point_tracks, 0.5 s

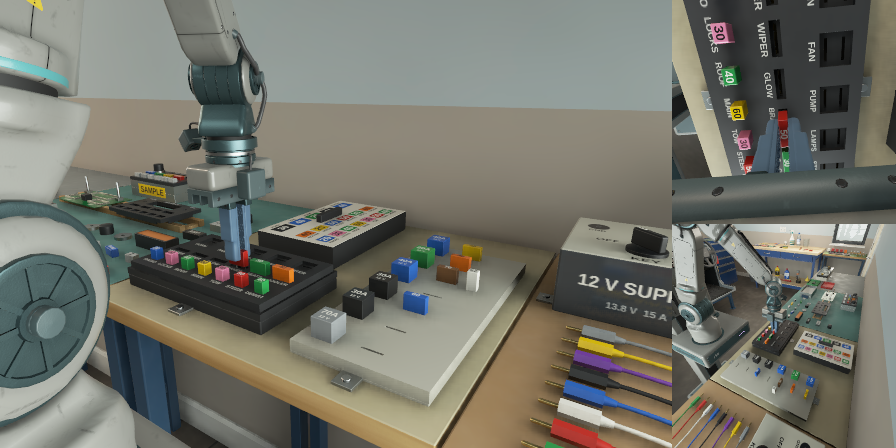R -135 35 627, 1 96 28, 56 -24 79, 8. Base. Camera 275, 0 -96 -29
0: (230.2, 161.0, 0.594)
1: (229.1, 251.4, 0.616)
2: (243.8, 245.7, 0.638)
base: (0.000, 0.000, 0.000)

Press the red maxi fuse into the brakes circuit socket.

0: (231.0, 173.2, 0.598)
1: (231.9, 261.7, 0.624)
2: (242.5, 257.3, 0.640)
